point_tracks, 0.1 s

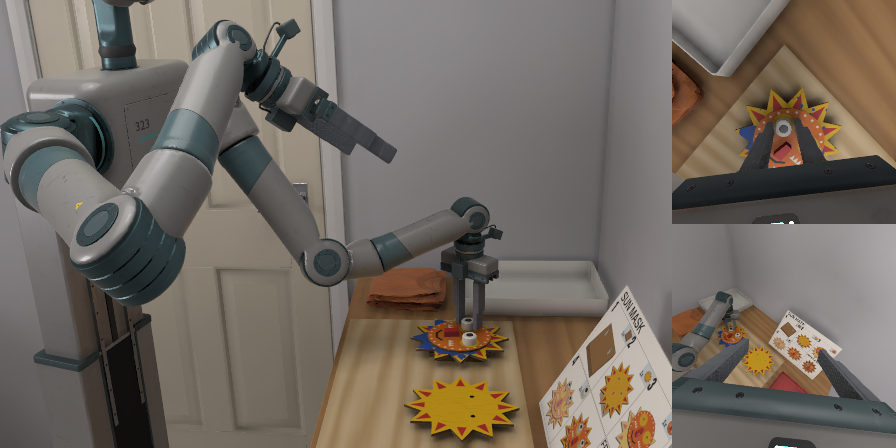R 45 -115 1142, 77 47 43, 40 17 -90, 128. L 309 224 1734, 6 94 34, 69 21 -69, 38. Base. Camera 861, -5 -94 -33
0: (302.5, 105.8, 1.090)
1: (344.3, 144.1, 1.208)
2: (386.9, 151.7, 1.075)
10: (468.2, 272.0, 1.693)
11: (478.2, 323.2, 1.714)
12: (457.9, 315.7, 1.754)
base: (0.000, 0.000, 0.000)

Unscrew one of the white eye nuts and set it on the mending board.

0: (302.5, 105.8, 1.090)
1: (344.4, 144.2, 1.209)
2: (386.9, 151.7, 1.076)
10: (467.9, 272.4, 1.695)
11: (475.3, 324.7, 1.710)
12: (459.9, 315.2, 1.759)
